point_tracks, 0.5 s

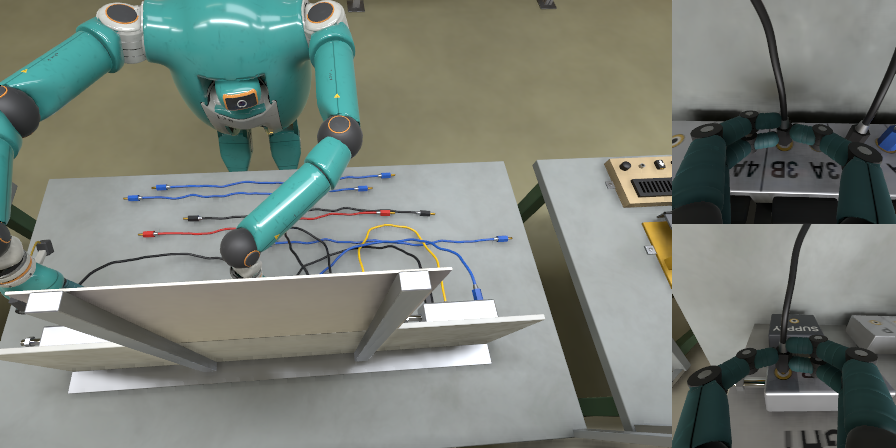R -507 169 729, 1 62 78, 99 -13 9, 7, tips 0 -14 130, 12 10 130, -12 12 132. L -178 208 858, -3 70 71, 100 0 4, 9, tips 0 14 129, 12 -10 131, -12 -13 133. Base. Camera 931, 3 -44 -90
0: (26.8, 280.0, 0.635)
1: (59.7, 313.3, 0.728)
2: (74.8, 311.1, 0.730)
3: (0.000, -0.014, 0.130)
4: (0.012, 0.010, 0.130)
5: (-0.012, 0.012, 0.132)
10: (248.3, 284.7, 0.773)
11: (261.8, 316.2, 0.859)
12: (248.9, 316.3, 0.857)
13: (0.000, 0.014, 0.129)
14: (0.012, -0.010, 0.131)
15: (-0.012, -0.013, 0.133)
base: (0.000, 0.000, 0.000)

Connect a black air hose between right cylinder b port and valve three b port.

0: (24.1, 290.5, 0.628)
1: (59.7, 322.7, 0.720)
2: (70.9, 321.1, 0.722)
3: (0.000, 0.006, 0.115)
4: (0.012, -0.005, 0.121)
5: (-0.012, -0.007, 0.120)
10: (248.0, 293.7, 0.766)
11: (259.8, 324.6, 0.852)
12: (250.7, 324.7, 0.851)
13: (0.000, -0.005, 0.116)
14: (0.012, 0.006, 0.121)
15: (-0.012, 0.007, 0.120)
